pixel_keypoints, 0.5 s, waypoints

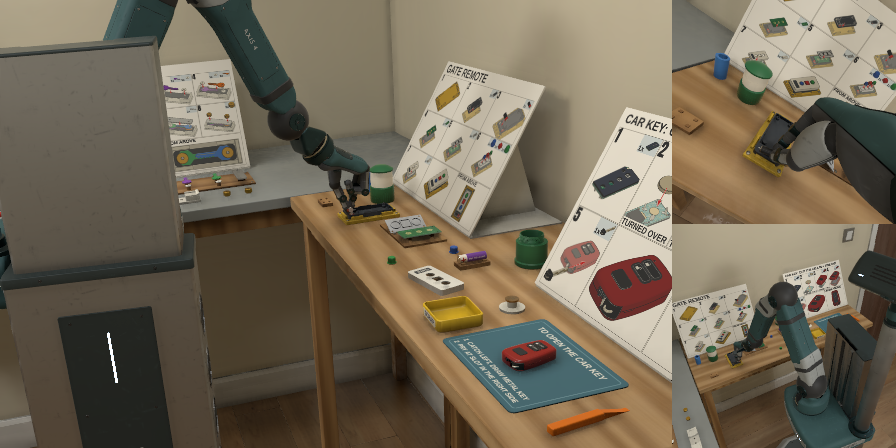R 27 -43 1591, 4 85 53, 96 -18 21, 0, tips 15 40 124, 17 51 126, 7 44 69. Base. Camera 514, -7 -94 -32

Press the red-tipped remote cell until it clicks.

R511395502508475502517472502t501508498i501493498m500500497
